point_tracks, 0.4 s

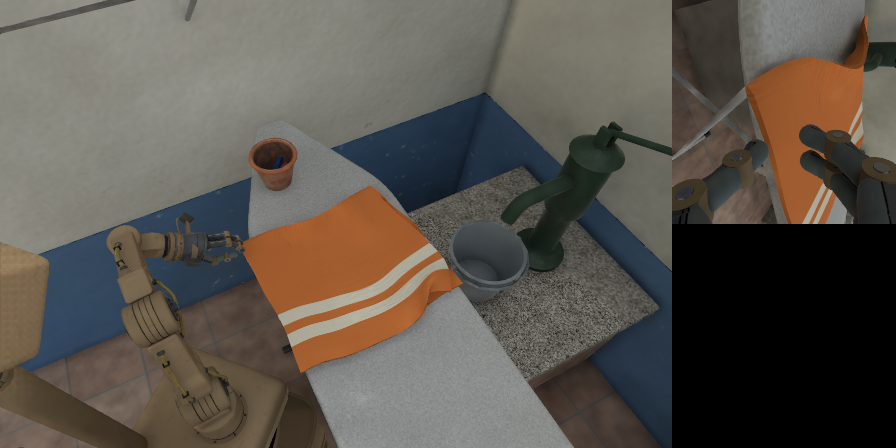R -225 60 1038, 82 9 57, 49 -63 -60, 19, tips 0 -17 122, 10 16 123, -10 17 123. Camera 1791, -3 -58 -82
0: (180.5, 246.3, 0.969)
1: (231.3, 254.9, 1.050)
2: (237.7, 244.5, 1.026)
3: (0.000, -0.017, 0.122)
4: (0.010, 0.016, 0.123)
5: (-0.010, 0.017, 0.123)

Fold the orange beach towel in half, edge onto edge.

0: (174.3, 248.0, 0.966)
1: (225.7, 256.7, 1.047)
2: (232.0, 246.2, 1.023)
3: (0.000, -0.018, 0.122)
4: (0.010, 0.017, 0.123)
